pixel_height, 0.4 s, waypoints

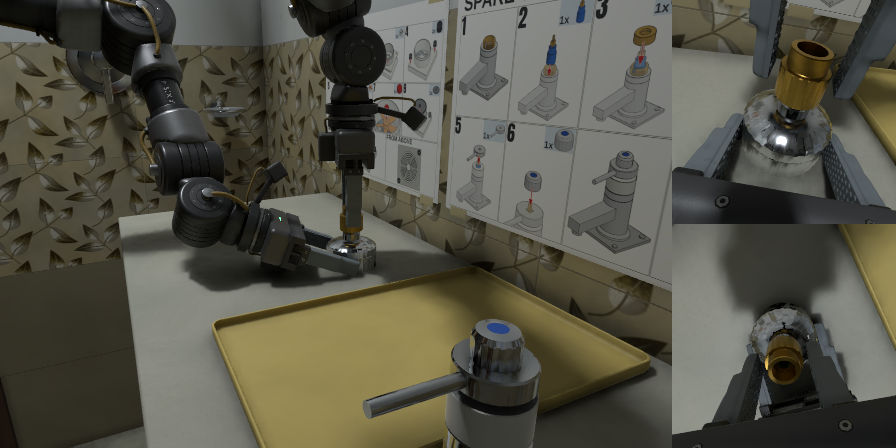R 20 186 642, 0 100 0, 8 0 -100, 41. L 10 250 641, 92 37 15, 17 0 -99, 71. Camera 264, 0 30 95, 100 1 0

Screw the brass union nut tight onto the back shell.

R351212078500393500500 L343255013500500500491
